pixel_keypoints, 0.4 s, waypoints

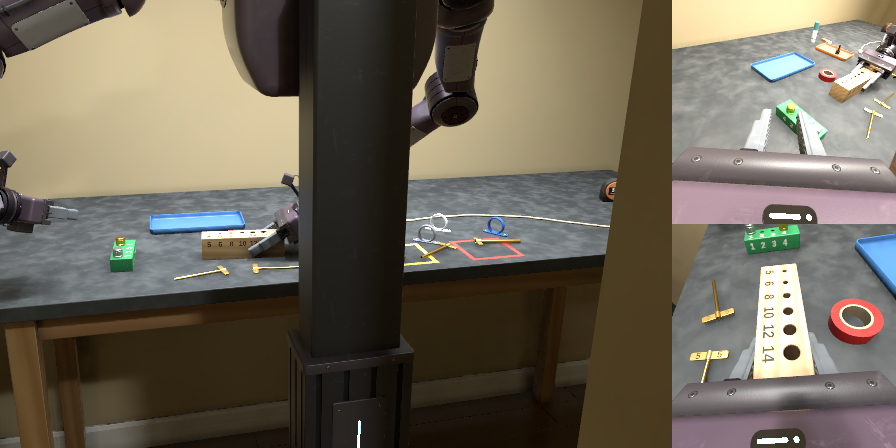R -182 48 1548, -84 54 2, -17 -30 94, 50. L -544 -22 1392, 48 8 87, 86 14 -49, 30. Base. Camera 543, 2 -95 -31

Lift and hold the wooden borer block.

R468451487423501492422488486 L177473500
